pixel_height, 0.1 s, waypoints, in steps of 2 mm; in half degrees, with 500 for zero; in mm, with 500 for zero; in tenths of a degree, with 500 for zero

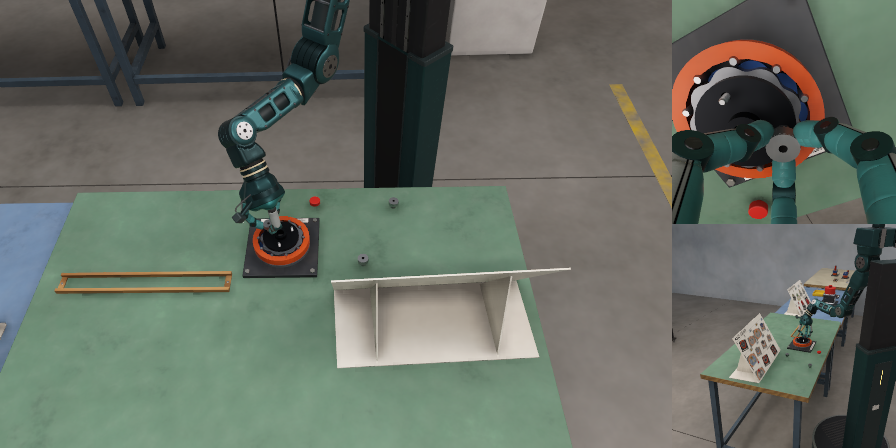R -197 983 816, 0 100 1, -56 -1 83, 18, tips 0 -18 152, 15 9 152, -15 9 152. Base. Camera 1859, -3 77 64, 100 4 0

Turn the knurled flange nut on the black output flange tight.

R268223439499576500486t500514493i486492492m515490491 B500500500
